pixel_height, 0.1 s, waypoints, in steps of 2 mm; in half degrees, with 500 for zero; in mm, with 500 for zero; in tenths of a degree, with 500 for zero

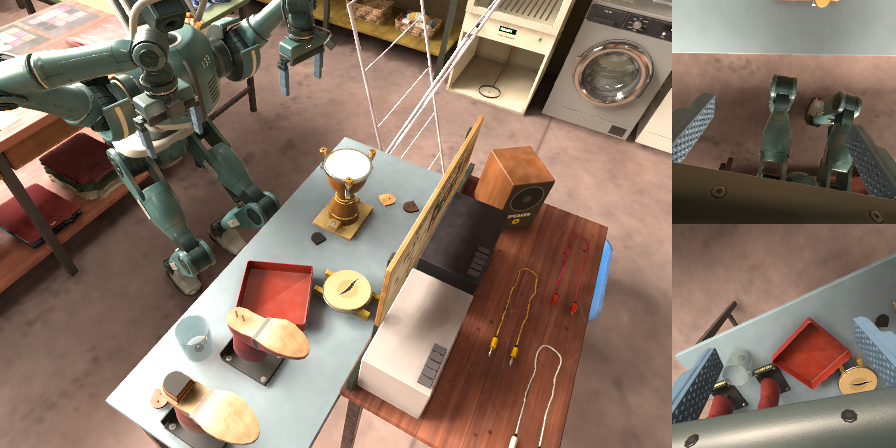R -324 646 798, 0 100 0, 67 0 74, 110. L -60 660 1072, 0 100 0, -67 0 -75, 110. Base. Camera 1697, 3 75 66, 100 -4 0

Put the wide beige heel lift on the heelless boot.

R175139525500500500500 L301081518500500500500 B508494500
